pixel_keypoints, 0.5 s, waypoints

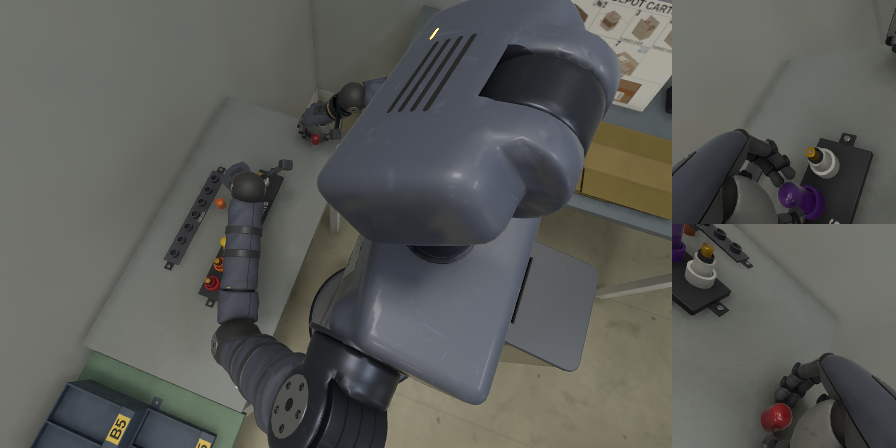R -62 -268 1046, -1 34 94, -96 -26 8, 36, tips 15 21 124, 23 73 125, 6 72 125, -10 40 66, -21 39 60. L -233 -98 929, -1 34 94, 56 78 -28, 28, tips 15 -25 124, 24 -68 125, 6 -69 125, -10 -40 66, -22 -39 59. Base. Camera 1777, 0 -34 -94

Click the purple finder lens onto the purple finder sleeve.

R477332500489374500469366501t500500500i500500500m500500500l499500499 L405415508419455509413440506t500500500i500500500m500500500r500500500l500500500 B500500500
